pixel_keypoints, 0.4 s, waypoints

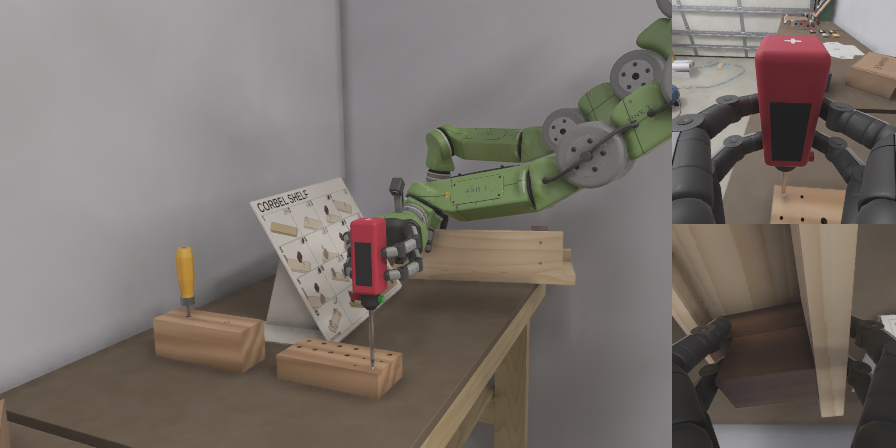R 234 43 1602, -12 96 25, -44 18 -88, 89, tips 18 -52 147, 18 52 147, -18 52 146, -18 -52 146. L 53 57 922, -42 36 -83, -90 -4 44, 34, tips 17 29 142, 18 -22 141, -18 -22 139, -18 28 144. Base. Camera 420, -4 -98 -17

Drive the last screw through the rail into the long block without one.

R598455500596517498584529502t500500500i500500500m500497500r500503500 L562494495523538490548540498t501447467i500559449m501557452r501434441
